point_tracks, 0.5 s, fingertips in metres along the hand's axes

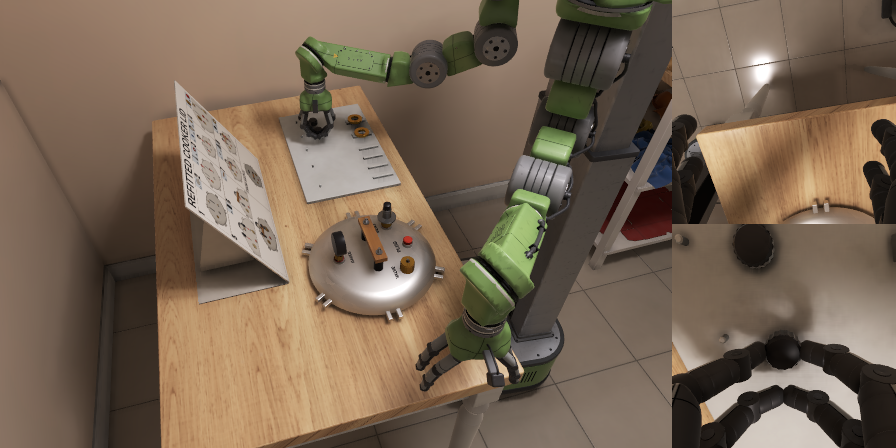R -55 -277 1549, 3 69 72, 100 -2 -2, 21, tips 18 -19 146, 18 18 146, -18 5 142, -18 -7 143. L 219 245 856, 3 69 72, -100 7 -3, 126, tips 18 74 147, 18 -74 147, -18 -74 147, -18 74 147. Base. Camera 1730, -3 -70 -72
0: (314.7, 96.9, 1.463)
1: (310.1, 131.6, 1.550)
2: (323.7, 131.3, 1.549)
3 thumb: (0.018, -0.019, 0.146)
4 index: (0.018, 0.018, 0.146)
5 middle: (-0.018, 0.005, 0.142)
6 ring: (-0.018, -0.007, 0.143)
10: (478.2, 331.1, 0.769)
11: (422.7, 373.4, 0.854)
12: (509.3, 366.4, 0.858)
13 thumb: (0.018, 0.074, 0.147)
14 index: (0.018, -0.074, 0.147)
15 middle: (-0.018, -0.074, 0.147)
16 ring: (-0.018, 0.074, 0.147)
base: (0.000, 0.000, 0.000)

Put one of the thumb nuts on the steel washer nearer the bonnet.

0: (325.7, 105.4, 1.349)
1: (323.4, 143.5, 1.432)
2: (331.7, 140.8, 1.439)
3 thumb: (0.018, -0.007, 0.142)
4 index: (0.018, 0.002, 0.140)
5 middle: (-0.018, 0.001, 0.140)
6 ring: (-0.018, -0.002, 0.140)
10: (478.7, 331.6, 0.769)
11: (423.0, 373.8, 0.854)
12: (509.7, 366.7, 0.857)
